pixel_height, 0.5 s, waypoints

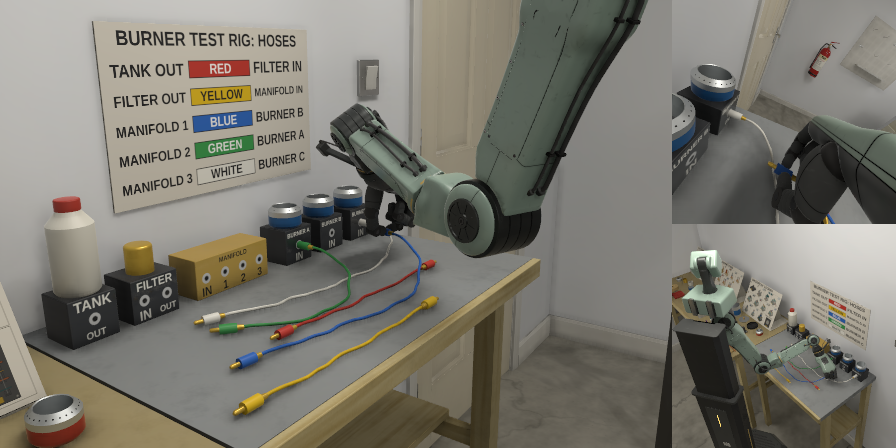R 95 337 1191, -8 99 11, 77 0 64, 0, tips 22 42 127, 25 68 130, 8 54 76, -14 52 67. Base. Camera 383, -1 25 97, 100 2 0

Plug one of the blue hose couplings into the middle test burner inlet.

R355239029501485502499t504522487i505478484m500500500r500499501
